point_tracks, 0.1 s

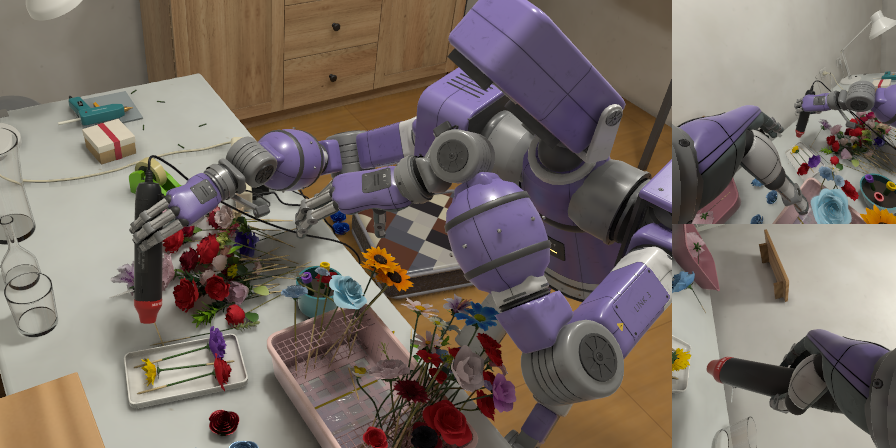R -309 27 1236, -81 57 17, -12 13 -98, 40, tips 14 19 124, 20 74 126, 4 73 125, -12 70 121. L 9 1 1085, -27 59 76, 96 17 21, 96, tips 15 12 123, 21 -106 124, 4 -106 125, -13 -107 122. Base. Camera 1737, 6 -77 -63
0: (205.0, 198.0, 1.215)
1: (155.7, 236.6, 1.266)
2: (142.3, 242.0, 1.206)
3: (0.014, 0.019, 0.124)
4: (0.020, 0.074, 0.126)
5: (0.004, 0.073, 0.125)
6: (-0.012, 0.070, 0.121)
10: (365.9, 170.6, 0.994)
11: (379.1, 230.2, 1.097)
12: (302.7, 217.1, 1.073)
13: (0.015, 0.012, 0.123)
14: (0.021, -0.106, 0.124)
15: (0.004, -0.106, 0.125)
16: (-0.013, -0.107, 0.122)
base: (0.000, 0.000, 0.000)

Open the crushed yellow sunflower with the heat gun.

0: (205.2, 197.6, 1.215)
1: (154.3, 236.9, 1.258)
2: (144.2, 241.0, 1.213)
3: (0.015, 0.052, 0.114)
4: (0.020, 0.055, 0.121)
5: (0.004, 0.066, 0.123)
6: (-0.012, 0.066, 0.120)
10: (366.1, 170.5, 0.994)
11: (379.2, 230.1, 1.097)
12: (302.9, 217.0, 1.073)
